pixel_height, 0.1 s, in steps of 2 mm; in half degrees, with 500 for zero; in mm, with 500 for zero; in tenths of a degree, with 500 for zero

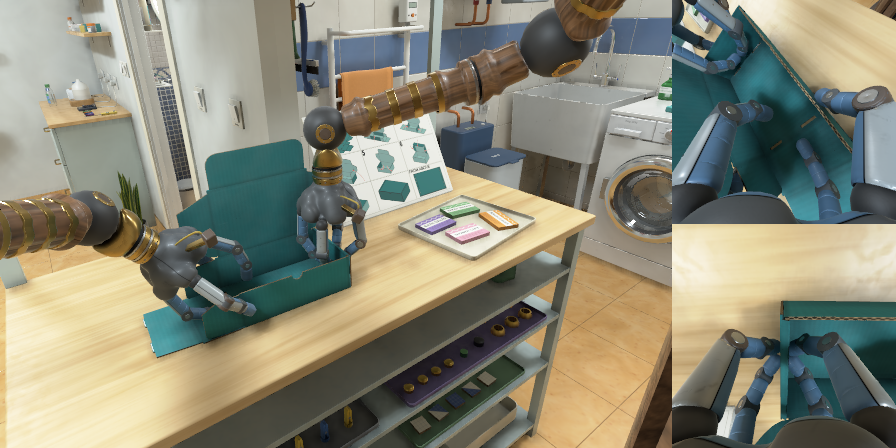R -29 484 807, 0 100 0, -97 0 23, 14, tips 0 -18 174, 16 1 173, 1 15 172, -15 -2 172. L -215 470 686, 57 73 37, 54 0 -84, 145, tips 0 70 179, 35 0 179, 2 -95 181, -43 -1 179. Base. Camera 1377, -2 44 90, 100 4 0

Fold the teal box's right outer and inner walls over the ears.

R331260444500500500506t500496502i504495502m495503502r496508502 L232290452501500498485t500494499i500500500m499507501r490499502 B500500500
